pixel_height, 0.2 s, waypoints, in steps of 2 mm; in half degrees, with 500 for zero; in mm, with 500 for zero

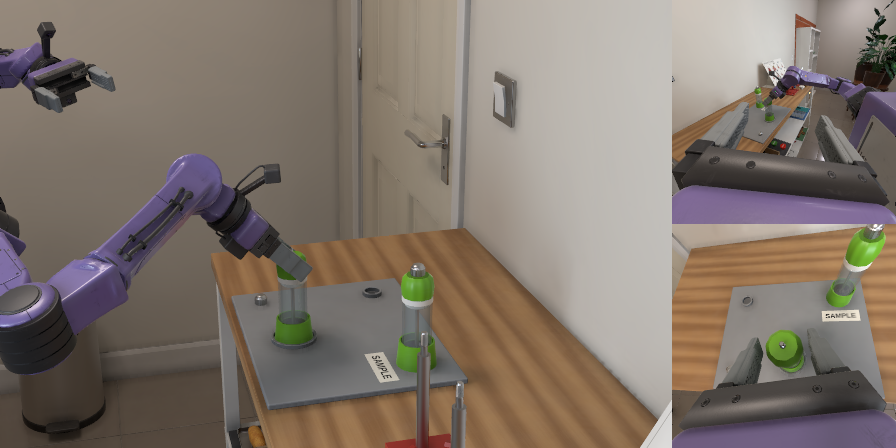R -75 606 1433, 65 70 27, 39 0 -92, 65. L -455 409 1748, 62 7 -78, -77 21 -60, 94. Camera 1630, 0 35 93, 100 1 0

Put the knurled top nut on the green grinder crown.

R283255517497494503500 L082092610
